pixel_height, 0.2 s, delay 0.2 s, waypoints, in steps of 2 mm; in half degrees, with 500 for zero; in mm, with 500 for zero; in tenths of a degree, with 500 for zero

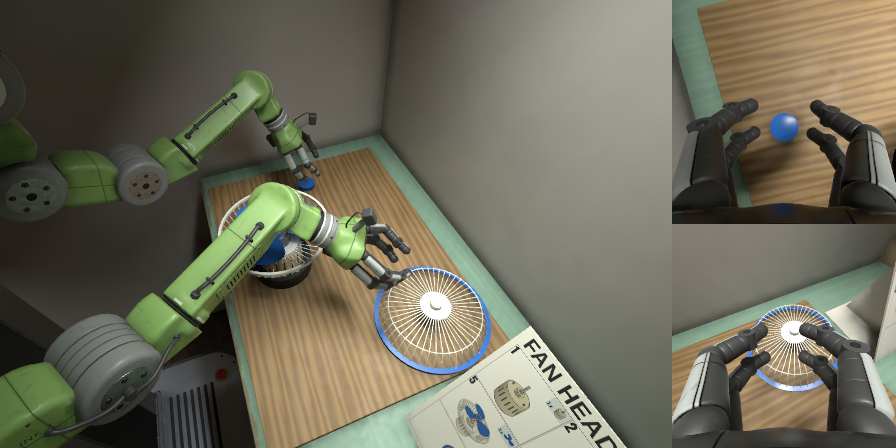R 112 561 373, 84 53 -8, -9 -1 -100, 34, tips 18 -25 147, 18 25 147, -18 25 147, -18 -25 146. L -76 641 748, 44 90 3, 8 0 -100, 57, tips 19 37 147, 18 -37 147, -18 -37 147, -18 37 146. Base. Camera 1505, -1 76 64, 100 1 0

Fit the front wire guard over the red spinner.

R438286460503468451499t500500500i500500500m500500500 L309164432500500500500t500499500i500500500m500500500r500500500 B500500500
